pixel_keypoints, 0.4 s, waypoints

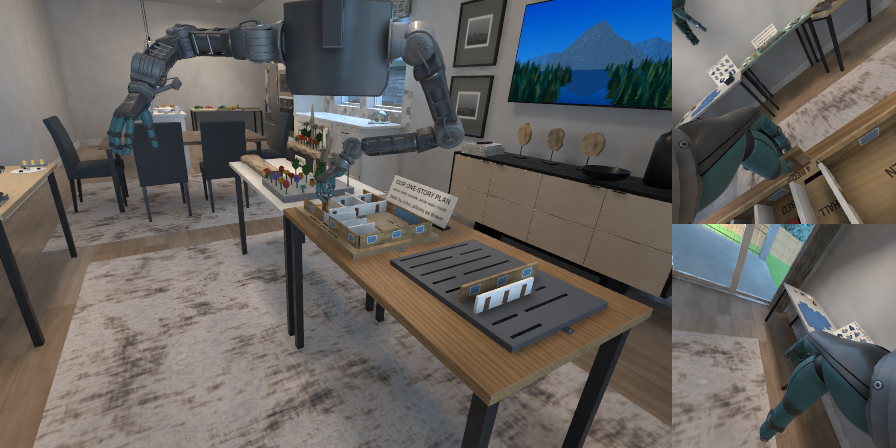R -525 -207 926, -2 93 37, -17 36 -92, 96, tips 15 -12 123, 21 106 124, 4 106 125, -13 107 122. L -41 -101 1367, -3 93 36, 90 -13 42, 3, tips 16 -36 125, 24 -55 125, 6 -54 125, -11 -43 55. Base. Camera 1366, 2 -93 -37

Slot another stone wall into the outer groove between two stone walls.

R296313500t500500500 L488419500489463500486464504t500486495i499506498m499508496r500500500 B500500500
